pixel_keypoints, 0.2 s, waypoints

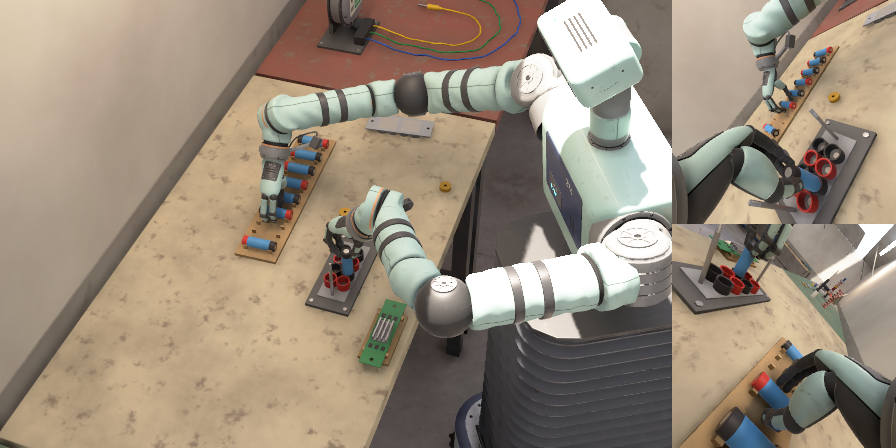R -126 -28 1991, 4 70 72, -31 69 -65, 32, tips 13 17 104, 17 62 105, 4 62 106. L 19 53 1815, 6 69 72, 81 39 -44, 13, tips 14 -25 105, 17 -51 106, 3 -50 105. Base. Camera 1422, -5 -70 -71

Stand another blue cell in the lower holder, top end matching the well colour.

R435416500445464501435492499t499500500m500501500 L506477503514545504505539501t501481494i500515495m500503499 B500500500
